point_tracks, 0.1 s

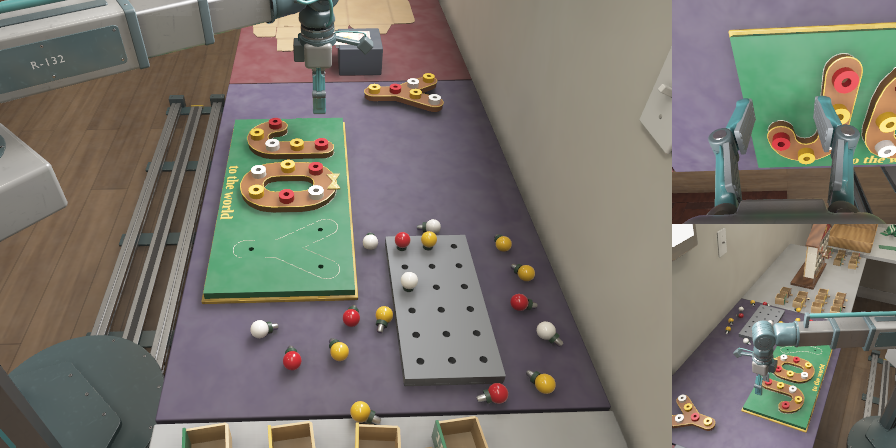R -35 -257 1138, 0 73 68, 3 68 -73, 56. Base. Camera 1457, 0 -73 -69
0: (316.9, 43.1, 1.055)
1: (318.1, 89.1, 1.165)
2: (318.4, 108.2, 1.110)
base: (0.000, 0.000, 0.000)

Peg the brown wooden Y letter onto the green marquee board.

0: (339.8, 35.1, 1.092)
1: (339.0, 80.4, 1.202)
2: (340.2, 98.5, 1.147)
